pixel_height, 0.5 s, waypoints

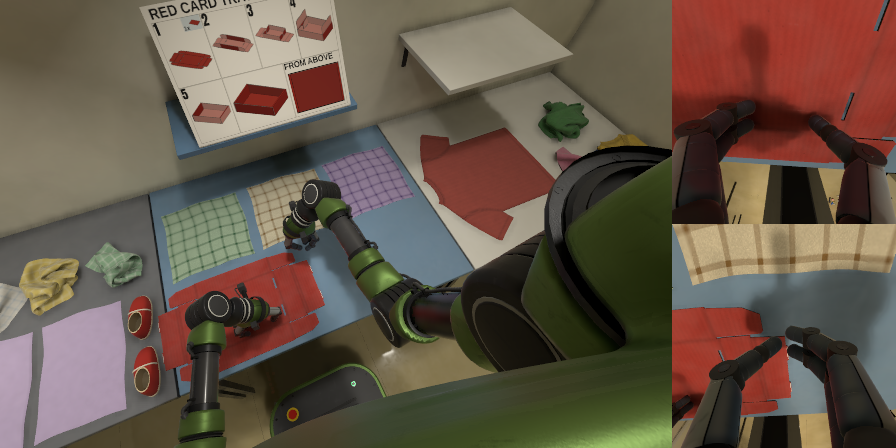R -100 873 433, 0 100 0, 92 0 39, 4, tips 0 -11 146, 12 10 147, -12 10 147. L -212 920 212, -1 100 0, 92 0 38, 59, tips 0 36 145, 12 -39 146, -12 -41 146. Base. Camera 939, 0 86 50, 100 0 0

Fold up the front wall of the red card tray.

R302244067500500500499t500500500i500500500m500500500 L273322016500500499508t500506500i500497500m500499500 B500500500
